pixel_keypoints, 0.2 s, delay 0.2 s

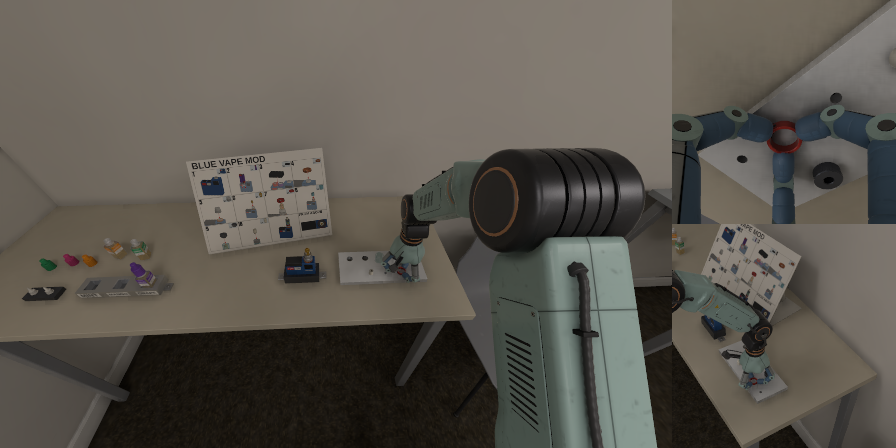R 200 148 767, 0 73 68, -40 -62 67, 22, tips 0 -18 131, 17 9 131, -17 9 131. Camera 1498, 0 -73 -69

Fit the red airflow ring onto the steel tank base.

R569525483564570491559561479t500511493i484491488m516492488
